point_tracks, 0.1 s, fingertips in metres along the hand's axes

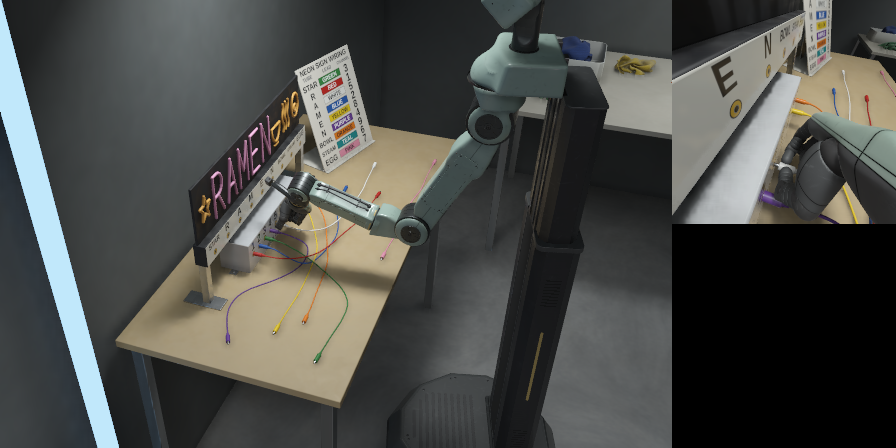R -176 7 2390, -47 74 49, 36 -35 87, 0, tips 20 45 128, 25 69 131, 8 54 76, -14 52 67. Base. Camera 2305, 0 -81 -59
0: (296.2, 196.8, 2.332)
1: (278.2, 226.3, 2.382)
2: (280.9, 224.1, 2.399)
3 thumb: (0.020, 0.045, 0.128)
4 index: (0.025, 0.069, 0.131)
5 middle: (0.008, 0.054, 0.076)
6 ring: (-0.014, 0.052, 0.067)
base: (0.000, 0.000, 0.000)

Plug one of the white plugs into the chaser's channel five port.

0: (296.4, 197.0, 2.331)
1: (278.4, 226.4, 2.381)
2: (281.1, 224.2, 2.399)
3 thumb: (0.021, 0.052, 0.124)
4 index: (0.026, 0.062, 0.128)
